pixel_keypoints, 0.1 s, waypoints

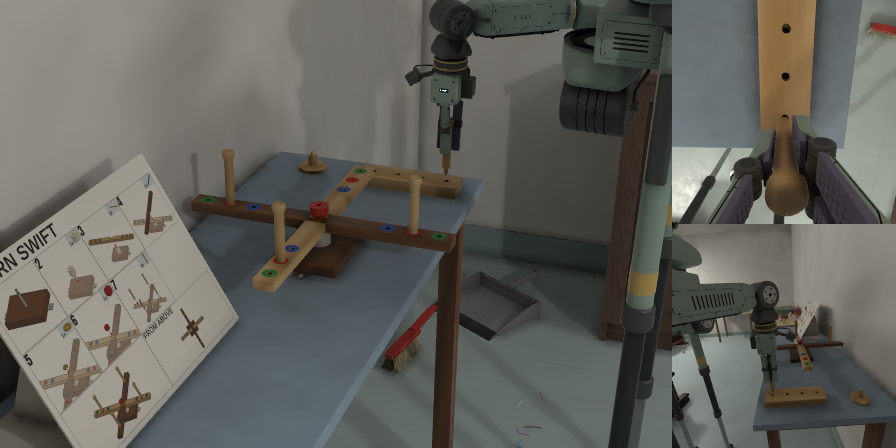R 214 -157 2122, 0 90 44, 34 -42 84, 14. Base. Camera 898, -1 -90 -44

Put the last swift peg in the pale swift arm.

R595258481591350485594345479 B500500500
